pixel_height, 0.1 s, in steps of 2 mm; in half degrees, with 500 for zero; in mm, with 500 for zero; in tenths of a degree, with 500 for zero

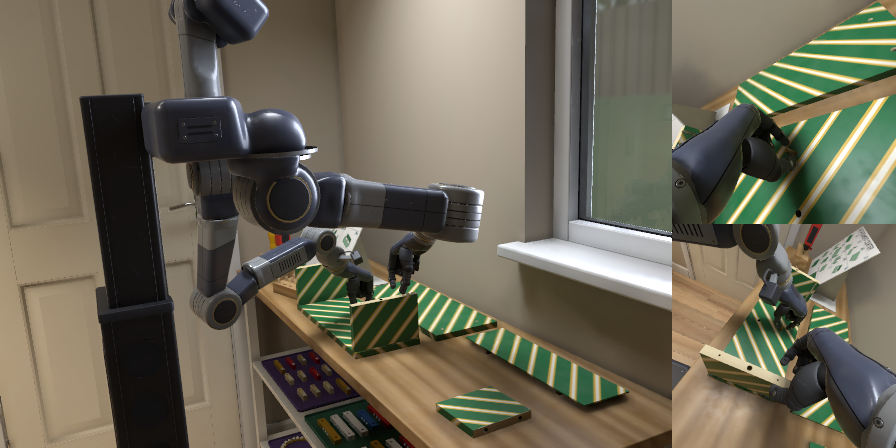R 119 420 1326, -20 97 -11, -35 3 94, 19, tips 15 23 124, 16 70 125, 6 43 74, -10 40 66, -22 39 60. L 36 527 1494, 3 100 1, -73 2 -68, 7, tips 15 -31 124, 15 -63 126, 7 -44 71, -10 -40 65, -22 -41 58. Base. Camera 1330, -1 20 98, 100 6 0

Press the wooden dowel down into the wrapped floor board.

R397284455500500500499t500500500i500500500m500500499r500500500l500500500 L361306401500500500501t500500500i500500500m500500502r500500501l501502502 B500500500
